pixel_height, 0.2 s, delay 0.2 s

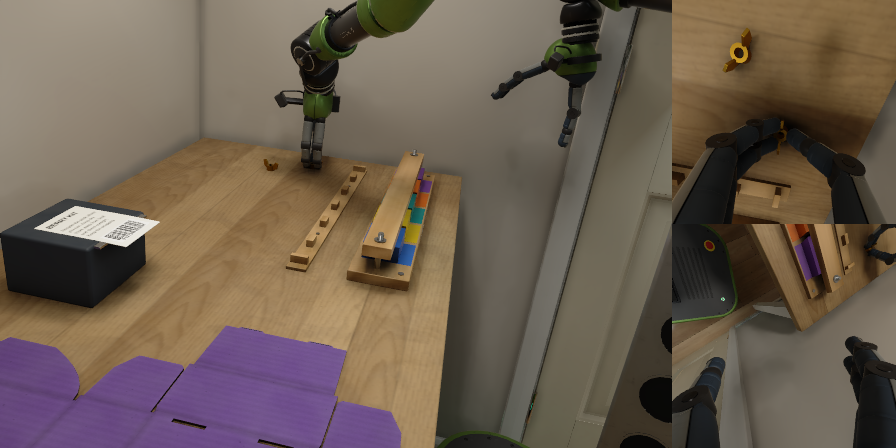R 382 212 1091, -33 91 24, -74 -41 54, 126, tips 0 -75 146, 12 74 147, -12 74 147. L -14 356 1163, -1 100 -4, 12 4 99, 6, tips 0 11 145, 12 -12 146, -12 -13 146. Base. Camera 373, 4 39 92, 100 -9 0

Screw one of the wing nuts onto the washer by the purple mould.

R531114161500500500500i500500500m500500500 L314149037500500500494t500495498i500504498m500504499 B500500500
